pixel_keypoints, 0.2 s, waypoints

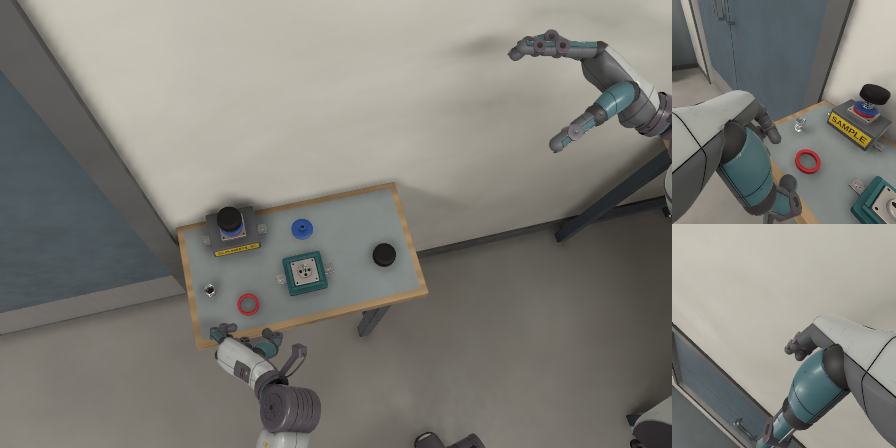R 293 -182 802, -94 31 -12, -32 -95 7, 119, tips 21 -14 152, 30 130 154, 6 130 155. L -183 225 1209, 4 -29 96, 99 16 1, 32, tips 24 -22 137, 24 -94 138, 9 -54 93. Camera 1284, 6 -34 -94

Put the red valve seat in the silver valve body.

R779272500722375500688239500t500500500m500500500 L400685513425647512398641512t500500500i500500500m500500500
